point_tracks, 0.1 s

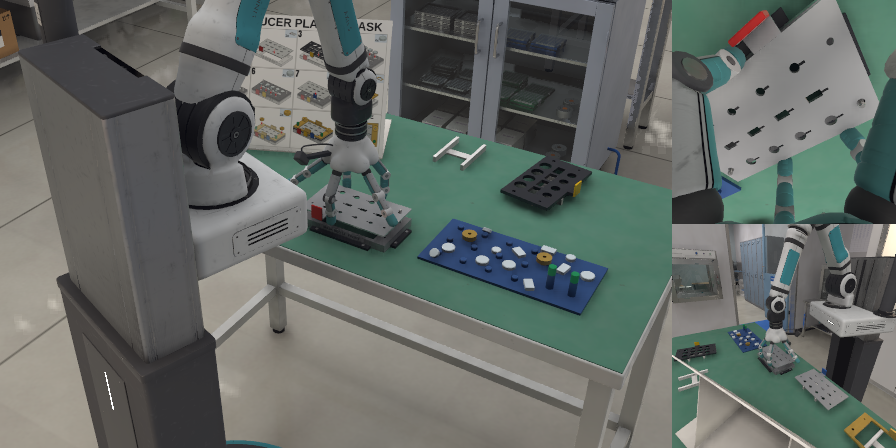R 25 -43 1632, -1 82 57, 53 -47 70, 118, tips 0 -63 149, 118 -39 123, 39 56 148, -39 56 148, -118 -38 124. Base. Camera 919, -1 -83 -56
0: (349.6, 146.8, 1.565)
1: (329.0, 217.3, 1.584)
2: (366.0, 185.3, 1.681)
3: (0.000, -0.063, 0.149)
4: (0.118, -0.039, 0.123)
5: (0.039, 0.056, 0.148)
6: (-0.039, 0.056, 0.148)
7: (-0.118, -0.038, 0.124)
base: (0.000, 0.000, 0.000)

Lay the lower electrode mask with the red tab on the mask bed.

0: (349.8, 147.9, 1.565)
1: (331.4, 216.4, 1.590)
2: (364.3, 187.9, 1.676)
3: (0.000, -0.051, 0.149)
4: (0.120, -0.039, 0.122)
5: (0.037, 0.049, 0.148)
6: (-0.036, 0.049, 0.148)
7: (-0.118, -0.038, 0.123)
